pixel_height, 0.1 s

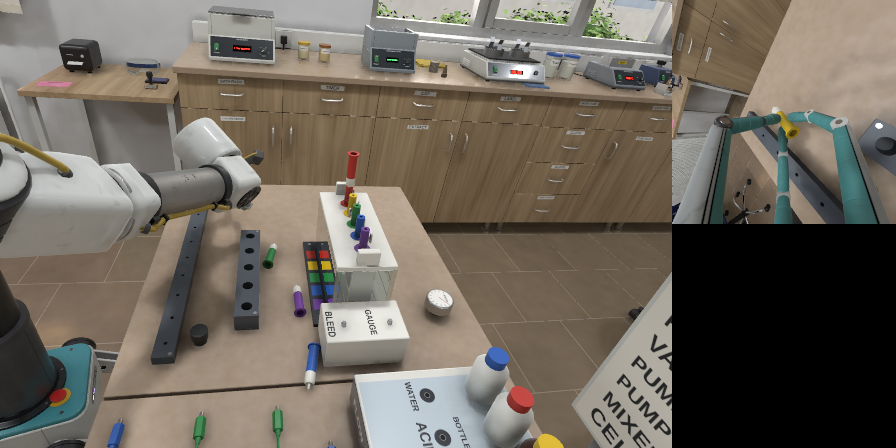R -196 473 766, -7 73 68, 8 69 -72, 12, tips 0 -12 198, 12 5 199, -12 5 199. Base. Camera 526, 6 55 83, 100 -10 0

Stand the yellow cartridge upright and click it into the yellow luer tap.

R228200053500500500488t500502499i490498497m510498497 B500500500
